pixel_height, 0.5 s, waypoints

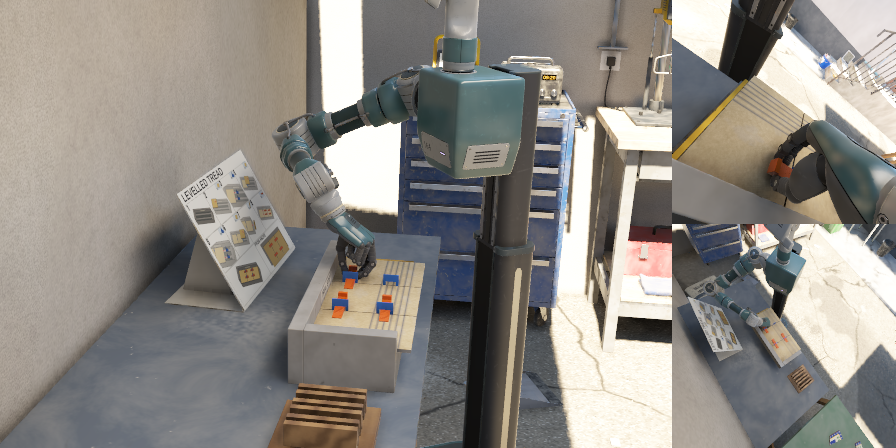R 51 715 1782, -7 100 -1, 97 7 -24, 17, tips 15 27 125, 23 58 126, 7 60 125, -10 43 56, -22 42 51. Base. Camera 809, 0 32 95, 100 -1 0

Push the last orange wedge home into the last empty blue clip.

R353266103500500500518t500494500i500513500m500512500r500499504l500499503 B500500500
